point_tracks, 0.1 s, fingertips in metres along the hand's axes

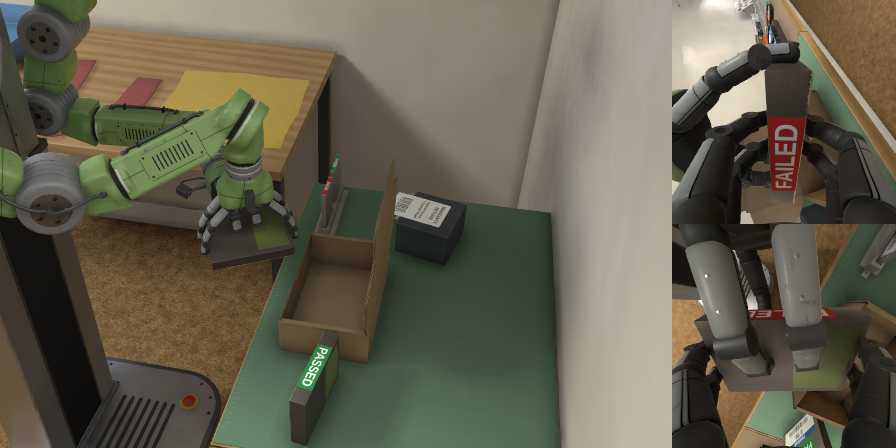R -157 20 1308, -4 73 69, 96 -17 23, 126, tips 18 -79 142, 18 79 142, -18 79 143, -18 -79 143. L -161 10 1317, 42 76 -50, -8 58 81, 19, tips 18 18 146, 18 -17 146, -18 -17 146, -18 18 146. Base. Camera 978, 1 -78 -63
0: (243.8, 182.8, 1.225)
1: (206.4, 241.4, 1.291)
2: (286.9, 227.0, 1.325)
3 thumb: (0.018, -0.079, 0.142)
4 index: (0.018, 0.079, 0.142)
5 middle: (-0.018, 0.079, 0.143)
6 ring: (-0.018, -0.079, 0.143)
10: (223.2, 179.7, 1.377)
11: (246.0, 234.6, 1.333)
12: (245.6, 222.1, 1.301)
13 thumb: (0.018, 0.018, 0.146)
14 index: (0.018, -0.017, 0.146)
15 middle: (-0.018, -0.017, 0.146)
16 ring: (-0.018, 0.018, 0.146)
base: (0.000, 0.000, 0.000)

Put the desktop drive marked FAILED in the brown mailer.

0: (244.4, 184.7, 1.222)
1: (207.0, 243.3, 1.288)
2: (287.7, 228.7, 1.321)
3 thumb: (0.018, -0.050, 0.150)
4 index: (0.018, 0.038, 0.151)
5 middle: (-0.018, 0.037, 0.151)
6 ring: (-0.018, -0.033, 0.151)
10: (223.7, 181.0, 1.374)
11: (246.5, 233.7, 1.324)
12: (246.3, 225.8, 1.304)
13 thumb: (0.018, -0.009, 0.133)
14 index: (0.018, 0.018, 0.126)
15 middle: (-0.018, 0.019, 0.126)
16 ring: (-0.018, -0.018, 0.125)
